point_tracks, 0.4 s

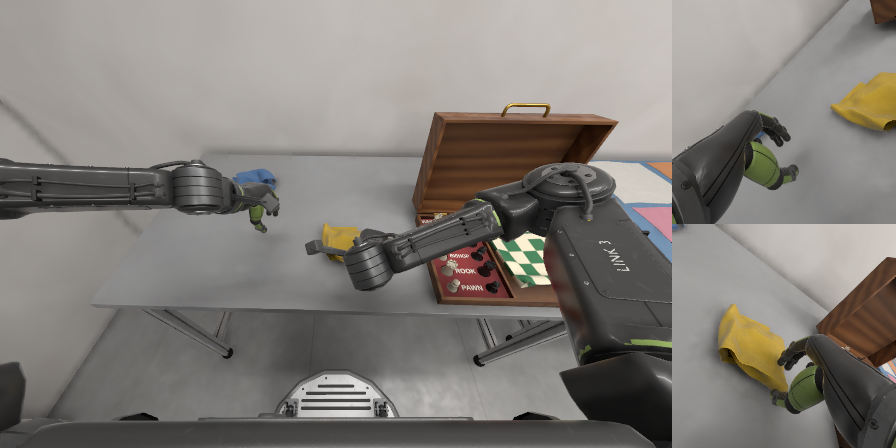R 74 88 572, 4 56 82, 30 -79 53, 37, tips 15 21 124, 24 73 125, 7 73 126, -10 40 66, -21 39 59. L -169 -11 553, 1 61 79, -21 78 -59, 37, tips 15 -21 124, 24 -73 125, 7 -73 125, -10 -41 65, -21 -39 59. Base. Head 0 49. Camera 532, 0 -66 -75
0: (368.1, 232.8, 0.473)
1: (361.4, 267.8, 0.556)
2: (366.6, 248.1, 0.587)
3: (0.015, 0.021, 0.124)
4: (0.024, 0.073, 0.125)
5: (0.007, 0.073, 0.126)
6: (-0.010, 0.040, 0.066)
7: (-0.021, 0.039, 0.059)
10: (251.8, 182.0, 0.458)
11: (261.8, 227.8, 0.536)
12: (270.9, 210.1, 0.570)
13: (0.015, -0.021, 0.124)
14: (0.024, -0.073, 0.125)
15: (0.007, -0.073, 0.125)
16: (-0.010, -0.041, 0.065)
17: (-0.021, -0.039, 0.059)
base: (0.000, 0.000, 0.000)
head: (-0.001, 0.850)

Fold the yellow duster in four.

0: (368.3, 238.7, 0.482)
1: (361.8, 271.9, 0.567)
2: (366.8, 252.8, 0.596)
4: (0.024, 0.072, 0.125)
5: (0.007, 0.072, 0.125)
7: (-0.021, 0.039, 0.060)
10: (251.8, 182.0, 0.458)
11: (261.8, 227.9, 0.536)
12: (270.9, 210.0, 0.570)
15: (0.006, -0.073, 0.125)
